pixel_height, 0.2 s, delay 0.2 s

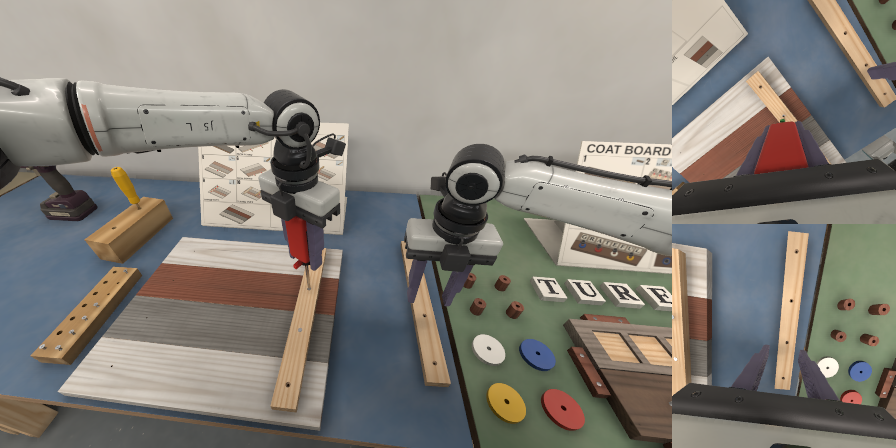R 176 427 301, 0 100 0, 99 0 -11, 54. L -59 377 355, 0 100 1, 81 0 -58, 42. Base. Head 0 40. Camera 516, 0 64 77, 100 0 0

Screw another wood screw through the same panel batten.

R428294088500500500500 L305261122500502500490 B500500500 E500500
